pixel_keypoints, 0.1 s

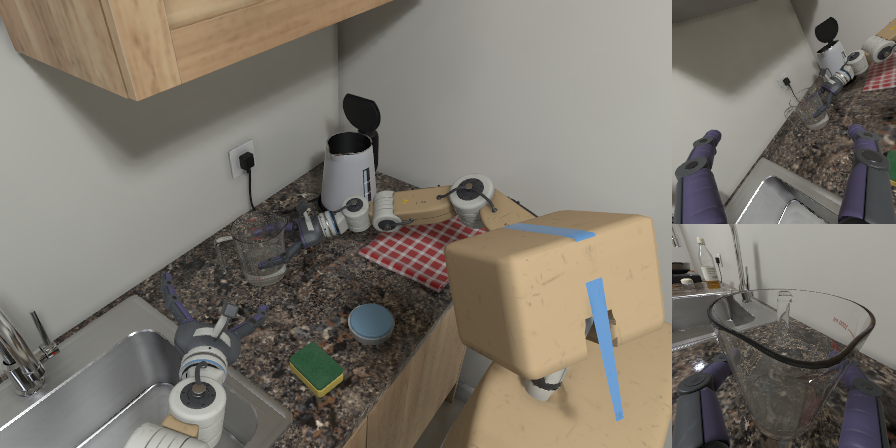R -172 56 1126, -94 34 -1, -22 -60 77, 103, tips 0 -57 147, 0 62 148. L -192 114 778, -11 -48 87, 88 36 31, 126, tips 0 81 142, 0 -81 143. Camera 829, -1 -78 -62

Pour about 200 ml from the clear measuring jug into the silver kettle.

R474510505428559509423516497t500538497i500441493 L372682500422625500336582500i500500499
